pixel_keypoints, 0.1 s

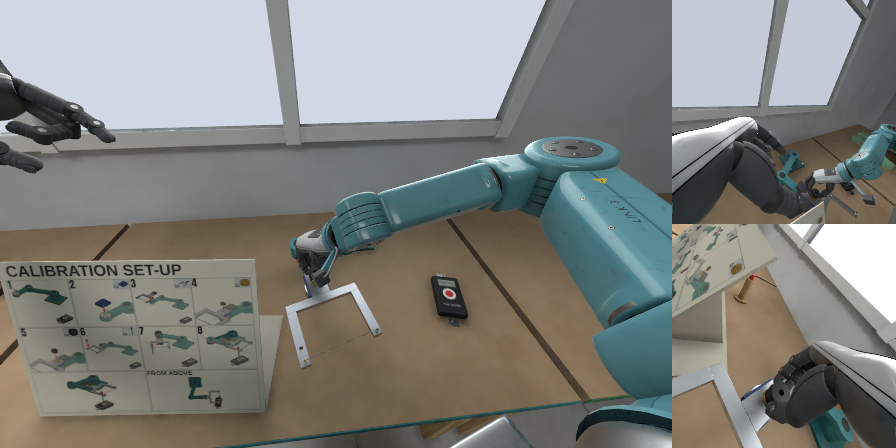R -46 107 493, 0 77 64, -70 -45 55, 24, tips 15 27 125, 24 65 126, 6 66 125. L -306 -89 255, 80 53 26, -17 64 -75, 43, tips 15 -7 124, 15 -87 126, 6 -43 74. Base. Head -20 40. Camera 548, 0 -77 -64

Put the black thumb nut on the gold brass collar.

R474512502480579506477564500t502513497i499492498m501494498 L118270502203398509258369496t500500500i500500500m500500499 B500500500
